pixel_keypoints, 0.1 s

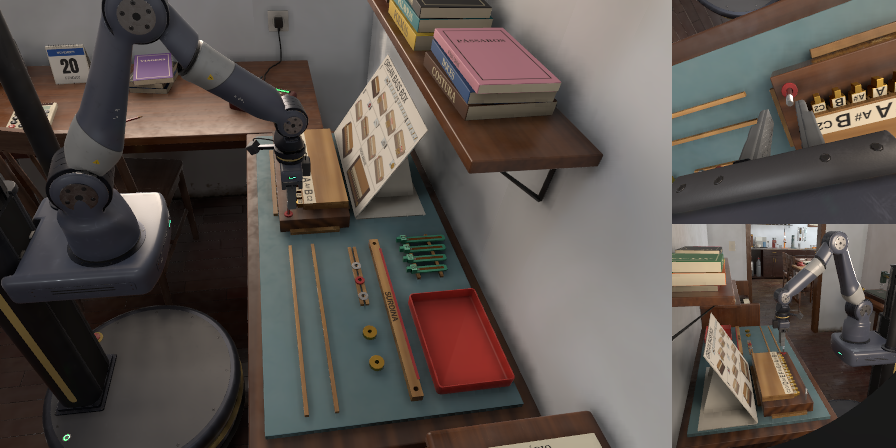R -107 -60 1112, -4 74 67, -14 -67 73, 29. Base. Camera 830, 4 -73 -68

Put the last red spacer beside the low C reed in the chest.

R467405469468479469465457475 B500500500
